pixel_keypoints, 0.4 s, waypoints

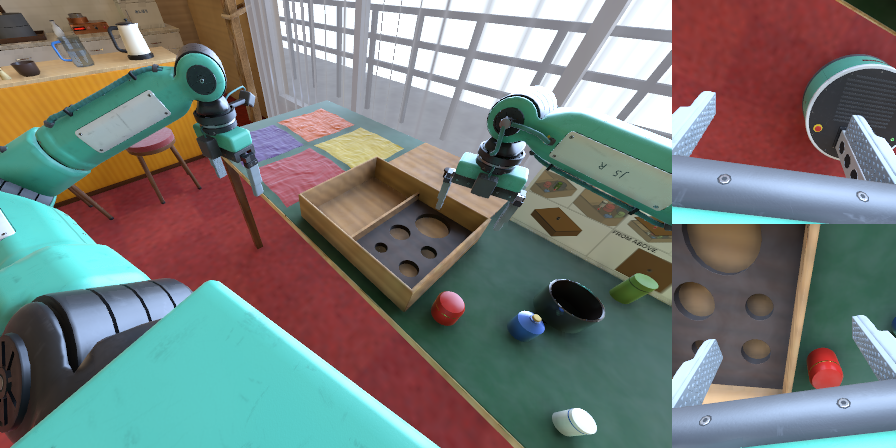R 286 -23 526, 0 70 72, 83 40 -39, 110. L -217 -97 540, 0 70 72, 83 40 -39, 110. Base. Camera 533, 0 -70 -72

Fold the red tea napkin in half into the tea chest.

R656411500 L384355502 B562600559
